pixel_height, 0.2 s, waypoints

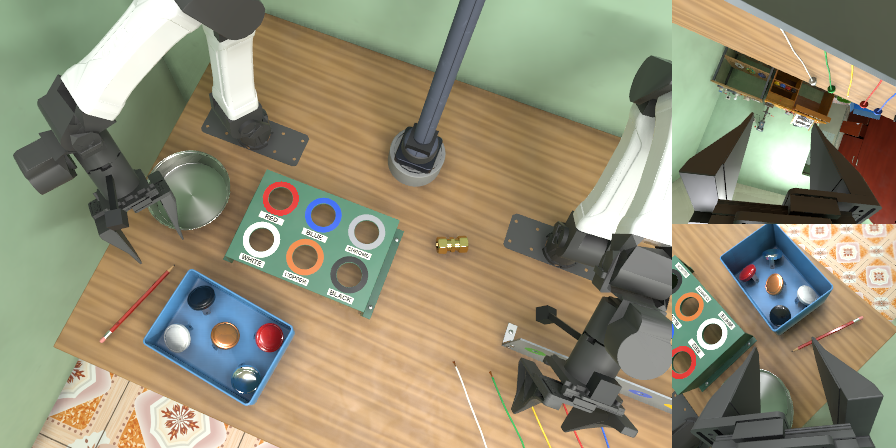R -272 823 224, 30 80 -53, -83 -5 -55, 69. L 290 815 -23, -36 50 -78, 93 18 -32, 75. Camera 950, 0 95 30, 100 0 0

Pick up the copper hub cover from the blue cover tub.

R163252124504487509500
